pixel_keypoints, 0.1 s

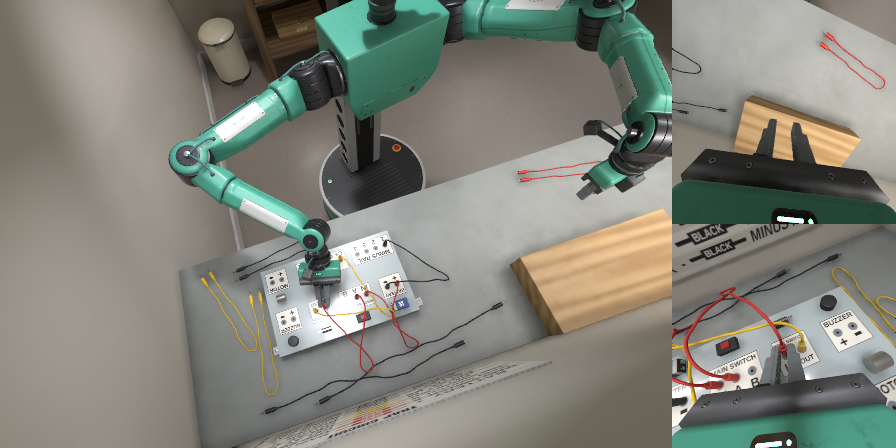R -34 221 948, 10 92 37, -99 8 7, 10. L 583 -76 774, 10 38 92, 88 -46 10, 22. Base. Camera 1033, -10 -38 -92

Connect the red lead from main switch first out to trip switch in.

R483561511491615510484616510 L786407500
